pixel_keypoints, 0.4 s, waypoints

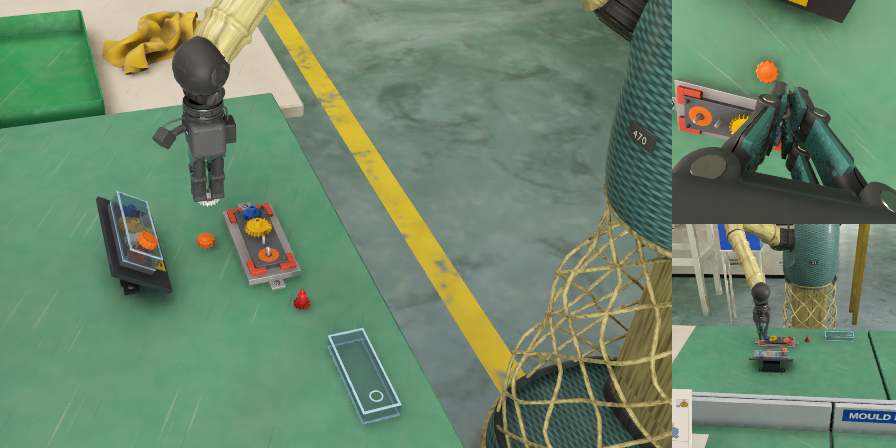R -218 -62 1431, -5 77 63, -31 -62 72, 7. Base. Camera 961, 4 -78 -63

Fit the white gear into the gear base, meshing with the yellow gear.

R416385480418479483416469480 B500500500
